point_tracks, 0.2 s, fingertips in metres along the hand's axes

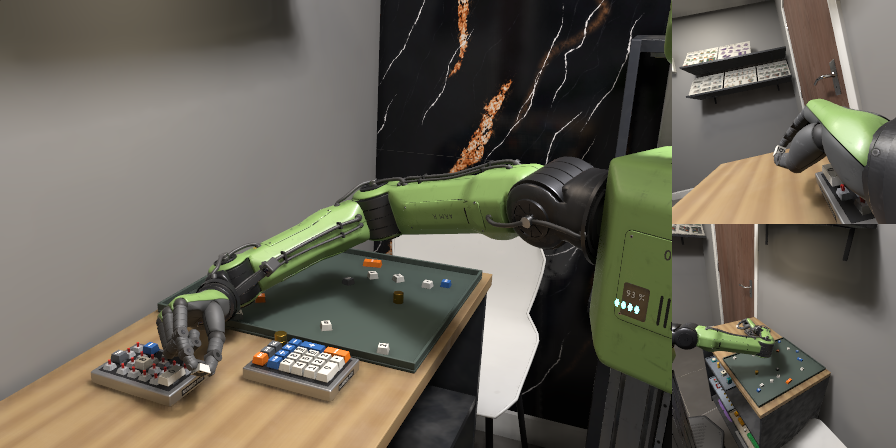R -170 174 850, 26 68 -69, -69 -37 -62, 3, tips 15 35 124, 15 61 125, 7 44 66, -10 42 59. Base. Camera 500, 1 -95 -31
0: (188.9, 290.3, 0.933)
1: (206.6, 364.2, 0.857)
2: (191.8, 359.8, 0.843)
3 thumb: (0.015, 0.035, 0.124)
4 index: (0.015, 0.061, 0.125)
5 middle: (0.007, 0.044, 0.066)
6 ring: (-0.010, 0.042, 0.059)
base: (0.000, 0.000, 0.000)

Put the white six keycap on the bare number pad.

0: (184.5, 281.0, 0.933)
1: (202.7, 357.3, 0.865)
2: (189.6, 354.1, 0.851)
3 thumb: (0.015, 0.040, 0.123)
4 index: (0.017, 0.055, 0.123)
5 middle: (0.006, 0.044, 0.066)
